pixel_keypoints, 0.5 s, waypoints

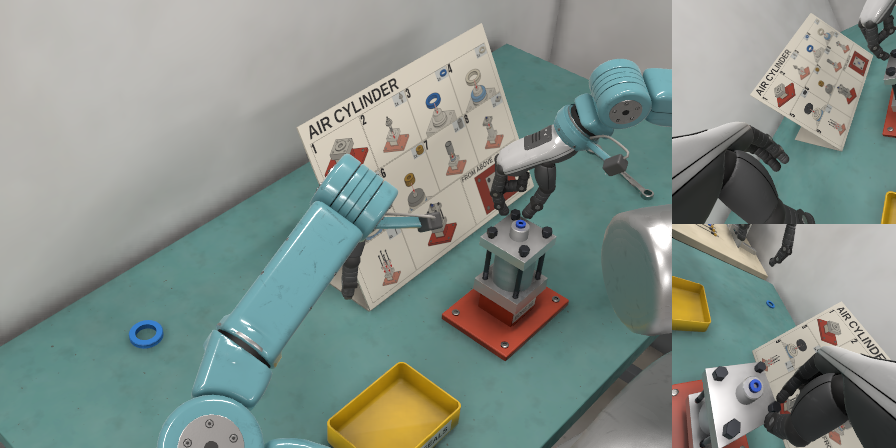R 257 -21 1293, 1 75 66, -98 -11 14, 8, tips 16 32 124, 15 64 125, 7 45 65. L 4 51 1117, 0 75 66, 27 64 -72, 63, tips 15 -8 125, 21 -86 126, 4 -86 126. Base. Camera 1005, 0 -75 -66

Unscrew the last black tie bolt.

R689374501684487492673466507t499498501i500500500m500499507 L503448500512598499492526501t500500500i500500500m500501499 B500500500
